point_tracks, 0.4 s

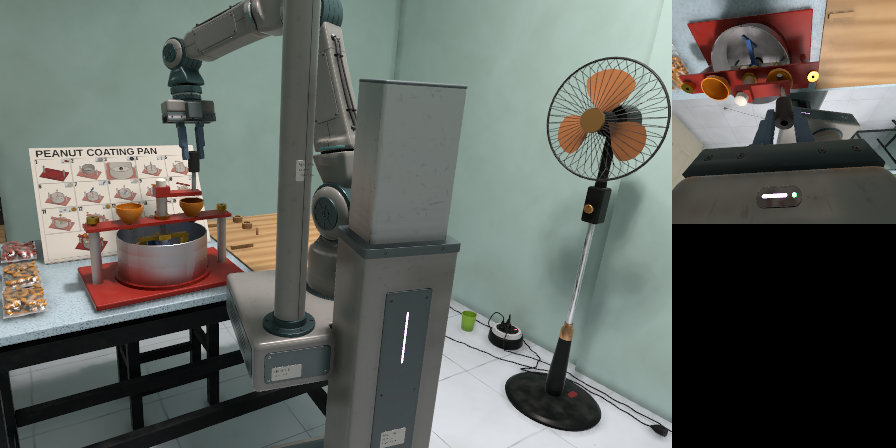R -332 -162 1120, 8 99 10, 81 -12 57, 25. Base. Camera 489, 7 -95 -29
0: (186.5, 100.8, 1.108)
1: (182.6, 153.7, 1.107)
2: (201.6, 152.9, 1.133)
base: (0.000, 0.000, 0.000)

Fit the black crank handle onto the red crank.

0: (186.6, 102.0, 1.109)
1: (187.9, 154.6, 1.115)
2: (196.3, 154.2, 1.126)
